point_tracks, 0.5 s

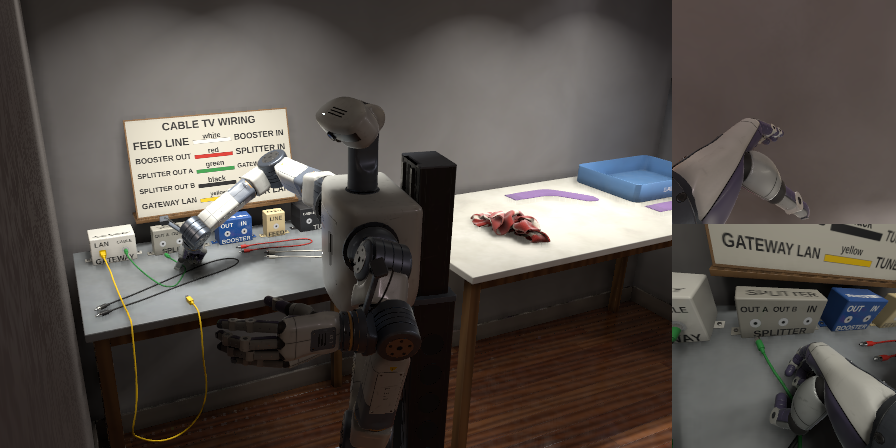R -503 137 2030, -45 81 37, 13 -35 93, 15, tips 17 26 107, 17 68 108, 6 44 74, -10 40 65, -22 39 60. L -131 136 944, -88 -18 43, 46 -23 86, 96, tips 15 12 123, 21 -106 124, 4 -106 125, -13 -107 122, -28 -104 102. Base. Camera 849, 0 -93 -36
0: (192.8, 235.4, 1.985)
1: (177.2, 267.5, 2.014)
2: (181.2, 263.1, 2.046)
3: (0.017, 0.026, 0.107)
4: (0.017, 0.068, 0.108)
5: (0.006, 0.044, 0.074)
6: (-0.010, 0.040, 0.065)
7: (-0.022, 0.039, 0.060)
10: (317.8, 333.5, 0.892)
11: (269.3, 300.5, 0.994)
12: (224.3, 327.5, 0.895)
13: (0.015, 0.012, 0.123)
14: (0.021, -0.106, 0.124)
15: (0.004, -0.106, 0.125)
16: (-0.013, -0.107, 0.122)
17: (-0.028, -0.104, 0.102)
base: (0.000, 0.000, 0.000)

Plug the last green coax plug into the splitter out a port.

0: (175.0, 235.2, 1.987)
1: (159.9, 266.3, 2.022)
2: (165.5, 262.0, 2.054)
5: (0.006, 0.044, 0.075)
6: (-0.010, 0.040, 0.066)
10: (317.6, 333.6, 0.892)
11: (269.2, 300.6, 0.994)
12: (224.1, 327.6, 0.895)
